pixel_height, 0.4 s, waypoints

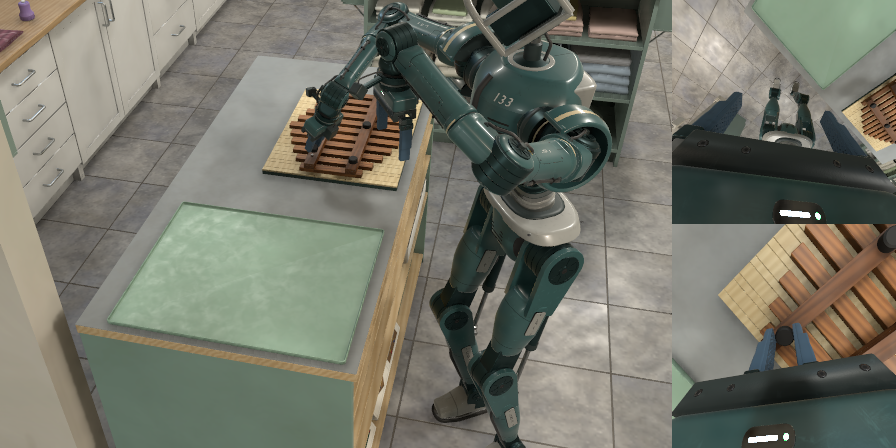R -80 1213 1848, -30 91 28, 67 0 74, 25. L 102 850 1316, 0 100 0, -31 0 95, 110. Base. Camera 1297, -1 63 78, 100 1 0

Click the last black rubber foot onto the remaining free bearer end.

R311148072500501501475 B500500500
